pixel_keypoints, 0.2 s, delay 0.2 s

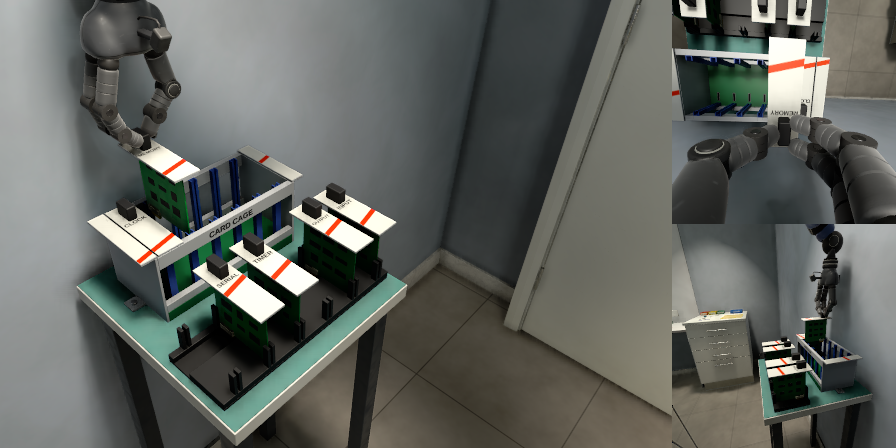R -279 -136 803, -7 82 57, -67 38 -64, 9, tips 0 -16 176, 15 15 178, -15 16 177. Camera 652, 4 -78 -62

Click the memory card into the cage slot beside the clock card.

R293247515311368510299374517t500519491i500484494m500485494
